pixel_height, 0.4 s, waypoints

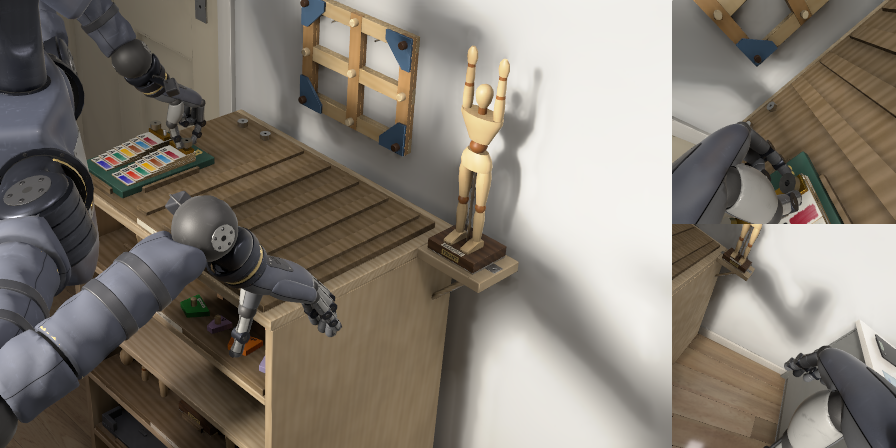R -40 852 1114, 0 100 0, 84 0 55, 96, tips 15 -12 123, 21 106 124, 4 106 125, -13 107 122, -28 104 102. L -255 1031 1963, 0 100 0, -75 0 -66, 8, tips 15 -29 125, 16 -61 125, 6 -44 68, -10 -40 61, -21 -40 54. Base. Camera 1109, 2 53 85, 100 -4 0

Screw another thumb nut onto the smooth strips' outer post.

R278332257 L187139078500604500492t502478492i503517494m500500497r500499496l500500498 B500500500
